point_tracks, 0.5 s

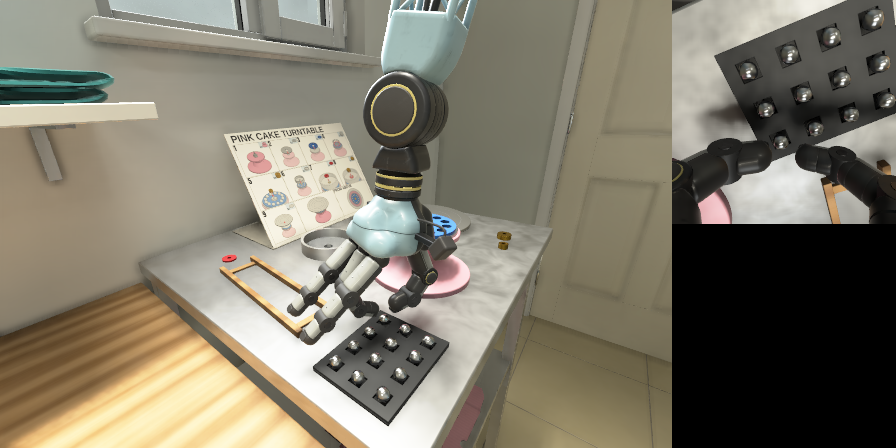R 70 128 458, -5 95 32, -92 8 -39, 19, tips 0 -22 158, 30 125 157, 0 20 160, -30 125 157. Base. Camera 315, -4 -93 -35
0: (391.2, 233.9, 0.420)
1: (393.2, 306.9, 0.466)
2: (371.0, 311.9, 0.451)
3: (0.000, -0.022, 0.158)
4: (0.030, 0.125, 0.157)
5: (0.000, 0.020, 0.160)
6: (-0.030, 0.125, 0.157)
base: (0.000, 0.000, 0.000)

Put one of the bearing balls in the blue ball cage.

0: (391.2, 245.4, 0.426)
1: (393.0, 316.4, 0.472)
2: (371.2, 321.6, 0.457)
6: (-0.030, 0.124, 0.158)
